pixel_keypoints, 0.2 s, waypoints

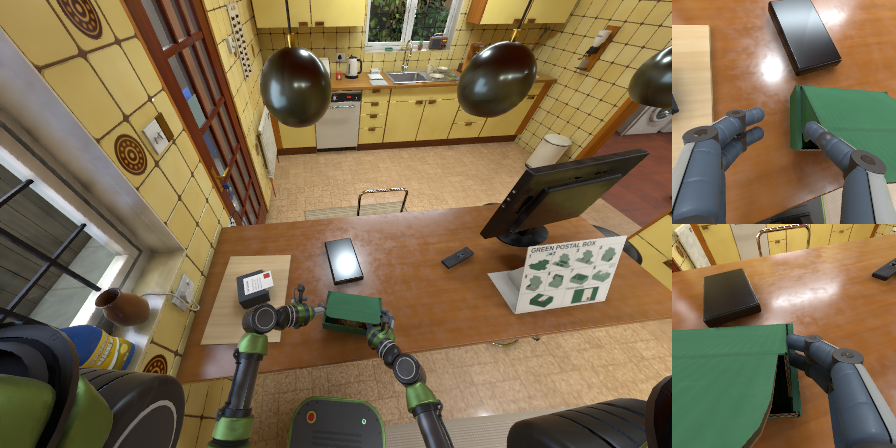R 158 330 825, 13 -29 95, 99 8 -11, 0, tips 0 -5 142, 12 10 145, -12 10 146. L -87 283 793, 20 11 97, 97 9 -21, 43, tips 0 31 145, 12 -29 147, -12 -29 147. Base. Camera 939, 0 -68 -74

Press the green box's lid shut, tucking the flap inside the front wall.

R543670502539632502544633502t500506497i500489496m500493497 L466610529489610512470603524t500505500i500494500m500494500 B500500500
